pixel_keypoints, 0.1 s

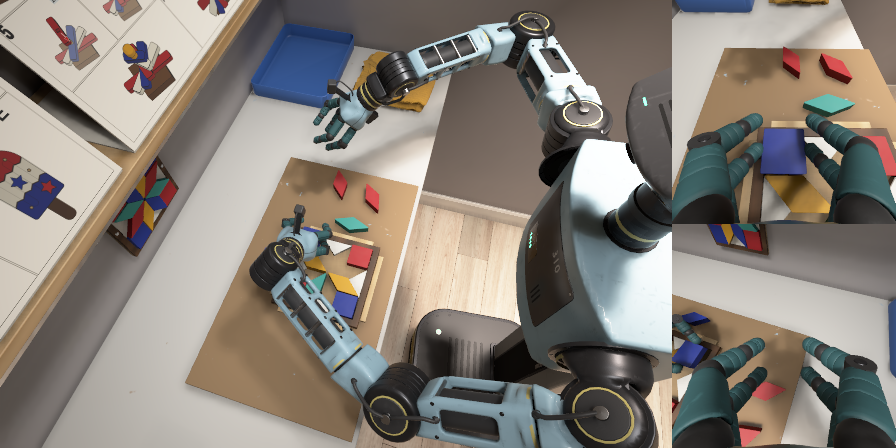R -27 -212 944, -68 39 62, -4 -86 51, 38, tips 19 -27 131, 19 27 131, -19 27 131, -19 -27 131. L -58 17 930, 24 -27 93, 95 24 -18, 44, tips 19 30 131, 19 -30 131, -19 -31 131, -19 31 131. Base. Camera 1743, -4 -50 -87

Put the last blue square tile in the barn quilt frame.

R524319500488380498487348502i500500500m500500500r500500500 L457536502489516501460504502t500500500i500500500m500507499r500493499
